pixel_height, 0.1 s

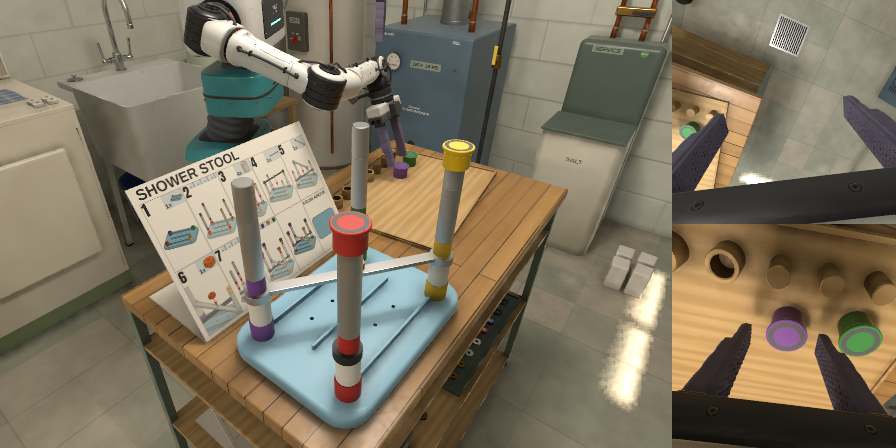R 178 549 1191, 29 94 -19, 52 1 85, 71. L 147 278 1573, 0 100 0, 14 0 99, 128. Base. Camera 618, 0 55 83, 100 0 0

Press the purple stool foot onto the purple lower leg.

R398158062501500500500 B500500500
